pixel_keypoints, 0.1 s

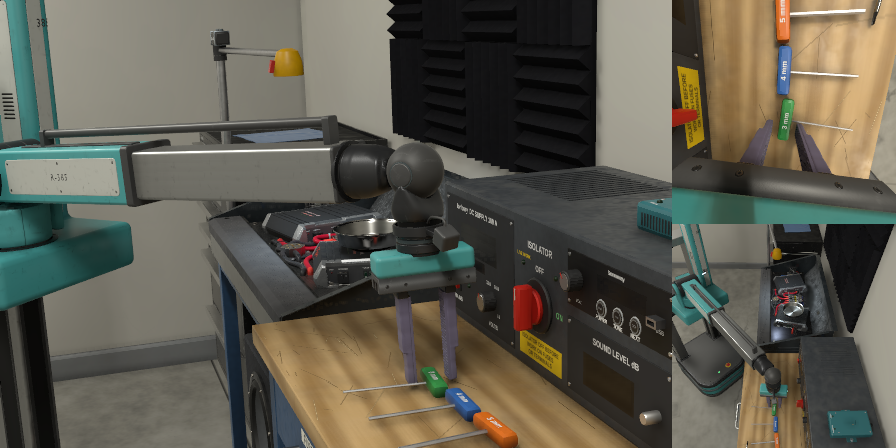R 126 195 1281, 9 98 18, -98 12 -15, 42. Camera 1340, -5 -98 -22

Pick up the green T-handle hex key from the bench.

R586590501613716500572724501
